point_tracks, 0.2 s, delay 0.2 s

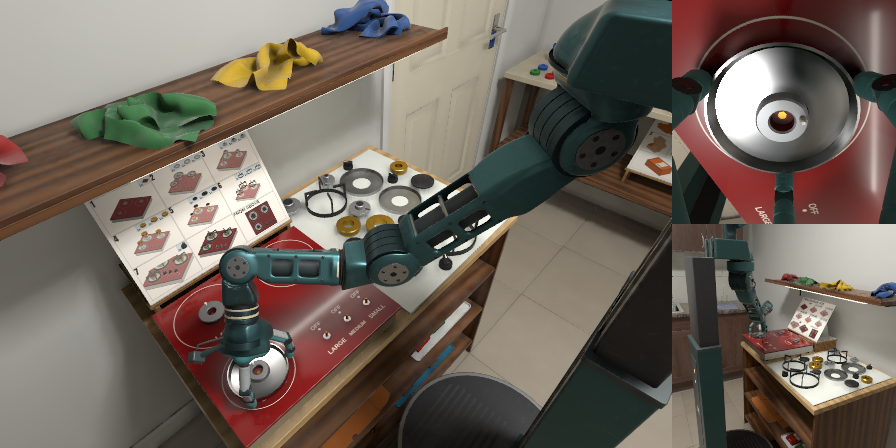R -158 290 810, 6 74 67, 4 -67 74, 118, tips 0 -69 153, 57 33 152, -57 33 153. Base. Camera 834, -6 -74 -67
0: (244.5, 333.8, 0.729)
1: (250.4, 400.7, 0.759)
2: (262.7, 336.6, 0.861)
3: (0.000, -0.069, 0.153)
4: (0.057, 0.033, 0.152)
5: (-0.057, 0.033, 0.153)
base: (0.000, 0.000, 0.000)

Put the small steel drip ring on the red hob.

0: (244.4, 333.7, 0.729)
1: (249.5, 405.0, 0.753)
2: (263.3, 333.3, 0.866)
3: (0.000, -0.076, 0.153)
4: (0.065, 0.038, 0.153)
5: (-0.065, 0.038, 0.153)
